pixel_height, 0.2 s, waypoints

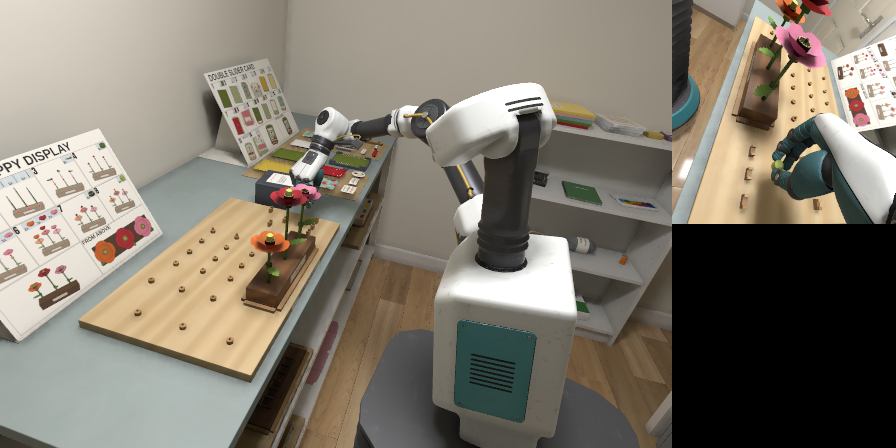R -17 512 1031, 4 100 1, -58 3 -81, 5, tips 15 37 124, 24 59 126, 6 55 125, -10 43 56, -22 42 51. Base. Camera 618, 6 49 87, 99 -11 0

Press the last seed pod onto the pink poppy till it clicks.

R310185165501522495495t501508497i499493498m500497499r500500500l500500500 B500500500
